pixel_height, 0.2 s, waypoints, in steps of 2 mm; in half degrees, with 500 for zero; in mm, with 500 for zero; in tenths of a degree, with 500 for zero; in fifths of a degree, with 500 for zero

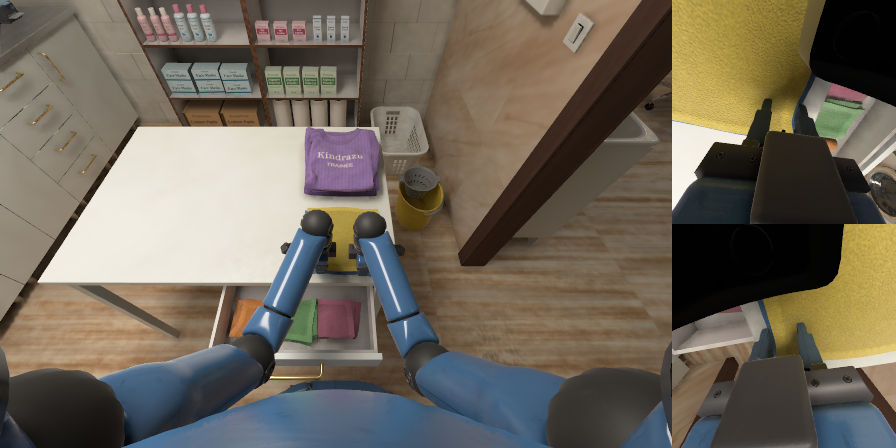R 81 779 390, 0 100 4, 0 -4 100, 36. L -46 779 396, 0 100 4, 0 4 -100, 35. Base. Head 0 55. Camera 1598, 0 82 57, 100 0 0

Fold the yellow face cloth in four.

R362265409500500500497 L320263409499500500497 B500500500
